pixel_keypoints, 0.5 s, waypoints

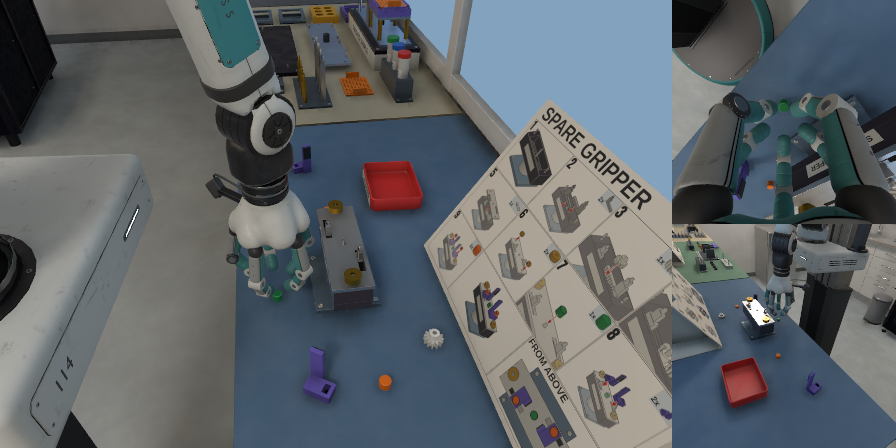R -88 75 683, 1 77 64, 100 -1 0, 35, tips 0 -25 147, 24 -8 146, 15 20 146, -15 20 147, -23 -8 146. Camera 548, 0 -77 -64

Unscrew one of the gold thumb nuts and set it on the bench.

R443439432438528466463562413t500500500i500500500m500500500r500500500l500500500
